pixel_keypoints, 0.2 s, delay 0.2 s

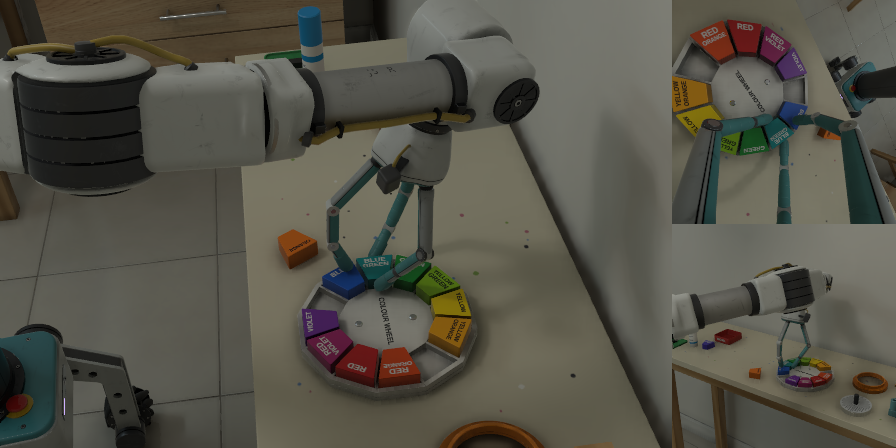R 35 48 1013, -28 76 59, -56 -63 54, 38, tips 0 -27 199, 19 11 198, -23 14 199. Camera 1513, -6 -75 -65

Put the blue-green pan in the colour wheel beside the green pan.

R563436499545586498514534500t500498500i502501500m499500500
